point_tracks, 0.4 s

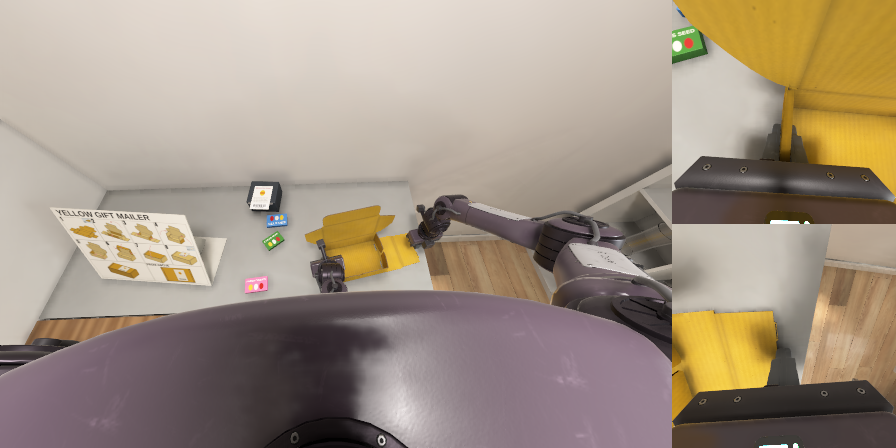R 319 86 891, 2 46 89, 97 -22 9, 0. L -41 137 856, -13 -5 99, 97 -21 11, 9. Base. Camera 842, 0 -47 -88
0: (425.5, 231.6, 0.784)
1: (412.9, 245.1, 0.890)
2: (417.6, 244.0, 0.892)
10: (327.2, 266.7, 0.737)
11: (328.0, 258.1, 0.858)
12: (320.5, 259.8, 0.854)
base: (0.000, 0.000, 0.000)

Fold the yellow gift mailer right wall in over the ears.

0: (426.6, 227.9, 0.755)
1: (413.0, 242.5, 0.860)
2: (417.9, 241.3, 0.863)
10: (327.4, 267.8, 0.747)
11: (327.8, 258.5, 0.867)
12: (321.0, 260.1, 0.864)
